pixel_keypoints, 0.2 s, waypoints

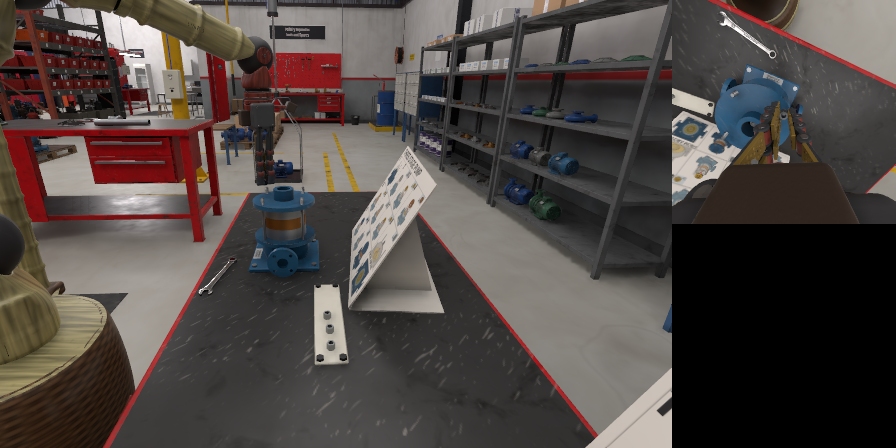R -183 -121 941, 0 93 36, -46 -32 83, 11. Camera 435, 1 -93 -36

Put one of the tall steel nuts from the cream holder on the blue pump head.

R426358504430432507428429501
